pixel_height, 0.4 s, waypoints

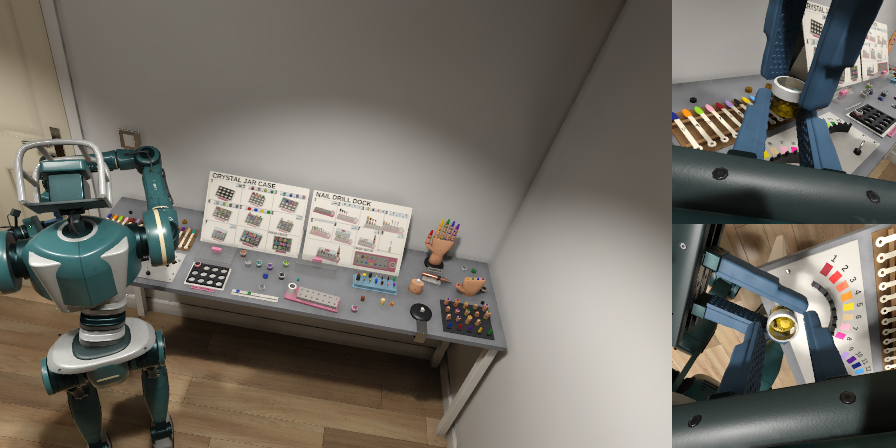R -800 1151 1283, 0 100 0, 19 0 98, 33. L -800 1181 1283, 77 -1 64, 64 -1 -77, 23. Base. Camera 1369, 10 63 77, 99 -16 0

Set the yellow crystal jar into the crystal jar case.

R063215218500500500468 L065221187500500500478 B500500500
